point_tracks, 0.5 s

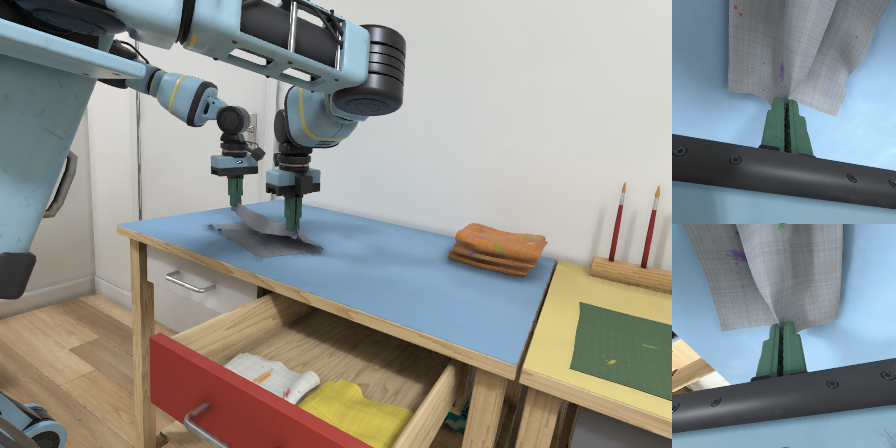R -95 2 882, -5 96 27, 73 -14 66, 2. L -264 -59 1065, -5 96 27, -74 15 -66, 3. Base. Camera 1058, 9 -97 -23
0: (293.1, 169.1, 0.850)
1: (287.5, 224.7, 0.875)
2: (295.8, 223.2, 0.890)
10: (233.8, 154.7, 1.033)
11: (230.8, 201.0, 1.057)
12: (238.6, 200.1, 1.072)
base: (0.000, 0.000, 0.000)

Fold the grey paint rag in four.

0: (285.0, 177.9, 0.846)
1: (277.7, 233.5, 0.868)
2: (285.6, 232.5, 0.881)
10: (227.7, 162.0, 1.030)
11: (222.1, 208.3, 1.050)
12: (231.2, 207.7, 1.066)
